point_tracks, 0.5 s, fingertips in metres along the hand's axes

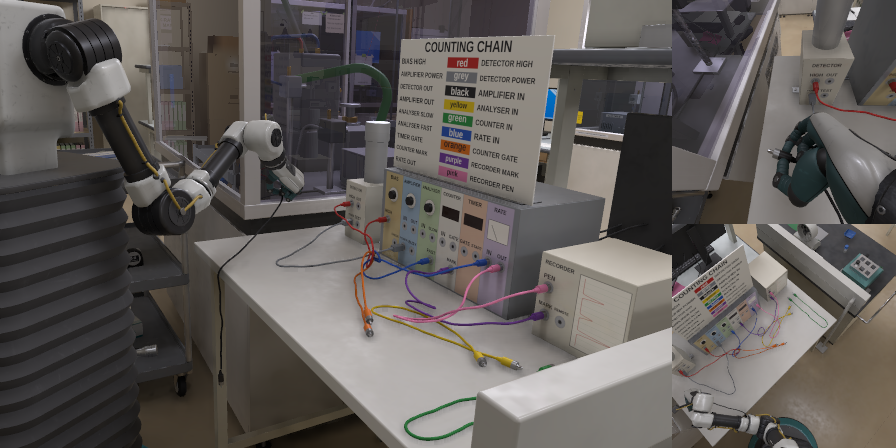R -149 -73 1515, -39 62 68, 92 20 34, 2, tips 18 35 106, 18 57 107, 6 45 62, -10 42 56, -22 42 51. Base. Camera 1266, 3 -96 -27
0: (294.1, 164.1, 1.433)
1: (275.0, 194.5, 1.511)
2: (282.7, 196.3, 1.518)
3 thumb: (0.018, 0.035, 0.106)
4 index: (0.018, 0.057, 0.107)
5 middle: (0.006, 0.045, 0.062)
6 ring: (-0.010, 0.042, 0.056)
7 little: (-0.022, 0.042, 0.051)
base: (0.000, 0.000, 0.000)

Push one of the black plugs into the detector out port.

0: (310.7, 164.8, 1.417)
1: (302.0, 193.2, 1.515)
2: (308.5, 196.6, 1.511)
3 thumb: (0.019, 0.046, 0.100)
4 index: (0.021, 0.046, 0.101)
5 middle: (0.006, 0.045, 0.063)
7 little: (-0.021, 0.042, 0.051)
